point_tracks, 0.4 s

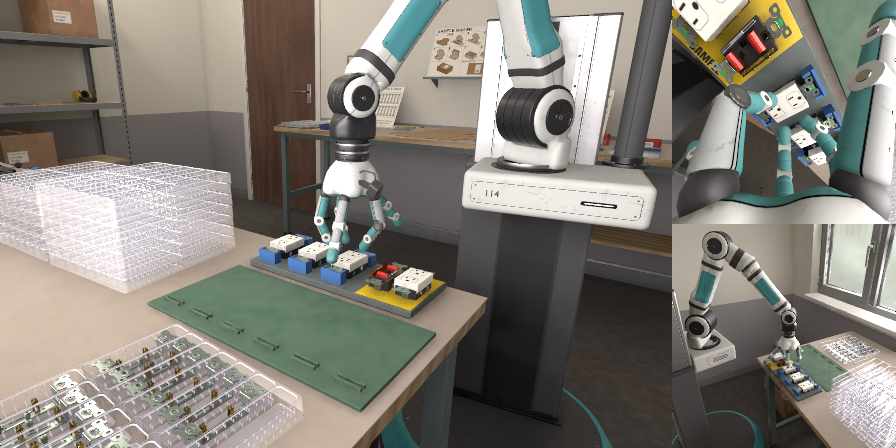R 27 31 816, 0 95 30, -82 -18 54, 40, tips 0 -26 146, 110 -36 132, 17 24 147, -16 23 147, -113 -37 128. Base. Camera 1103, 0 -95 -30
0: (351.0, 174.8, 0.779)
1: (364.1, 243.2, 0.799)
2: (336.5, 236.7, 0.832)
3: (0.000, -0.026, 0.146)
4: (0.110, -0.036, 0.132)
5: (0.017, 0.024, 0.147)
6: (-0.016, 0.023, 0.147)
7: (-0.113, -0.037, 0.128)
base: (0.000, 0.000, 0.000)

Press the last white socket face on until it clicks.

0: (362.3, 135.9, 0.769)
1: (378.0, 206.6, 0.786)
2: (344.4, 200.6, 0.825)
3: (0.000, -0.033, 0.147)
4: (0.113, -0.037, 0.129)
5: (0.020, 0.027, 0.146)
6: (-0.020, 0.027, 0.146)
7: (-0.113, -0.037, 0.129)
